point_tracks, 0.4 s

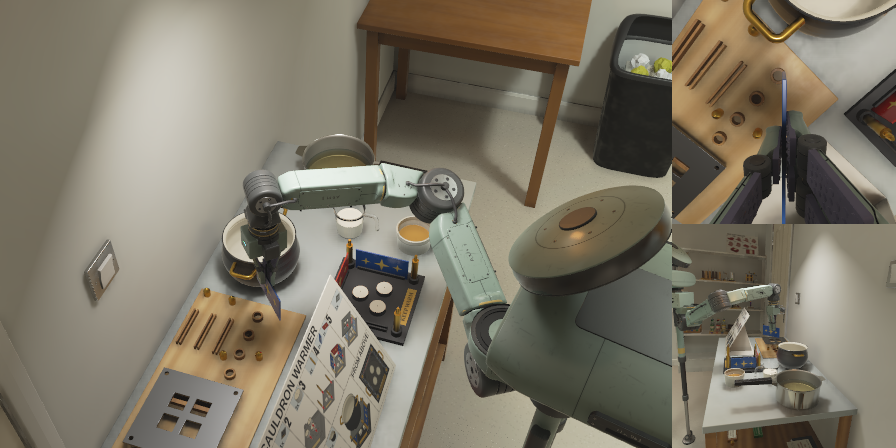R -153 111 1717, -4 70 71, 90 -28 33, 2. Base. Camera 1506, -1 -69 -72
0: (263.0, 236.4, 1.632)
1: (259.5, 276.1, 1.714)
2: (269.0, 273.0, 1.721)
base: (0.000, 0.000, 0.000)

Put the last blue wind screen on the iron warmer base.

0: (299.8, 235.1, 1.630)
1: (297.0, 276.0, 1.711)
2: (303.8, 271.2, 1.721)
